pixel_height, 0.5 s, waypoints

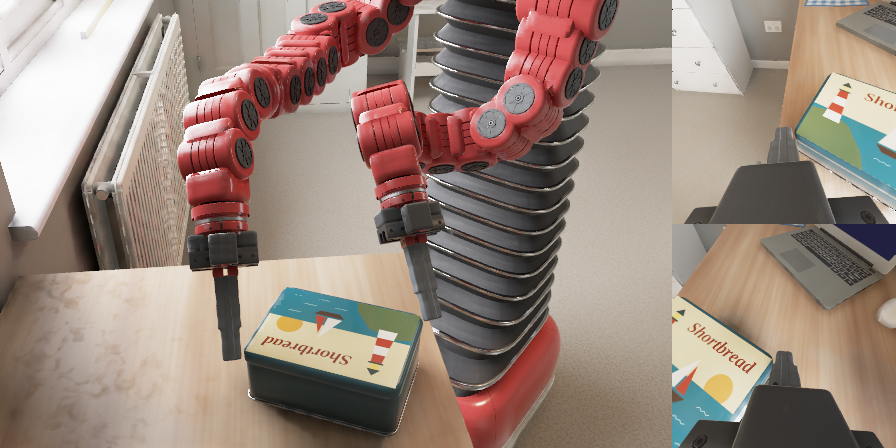R -121 542 568, 11 74 -66, -98 -1 -18, 0. L 123 543 642, 21 70 -68, -95 0 -30, 0. Camera 622, 0 54 84, 100 0 0

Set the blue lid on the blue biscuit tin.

R227345089500500499500 L434303088500501501500
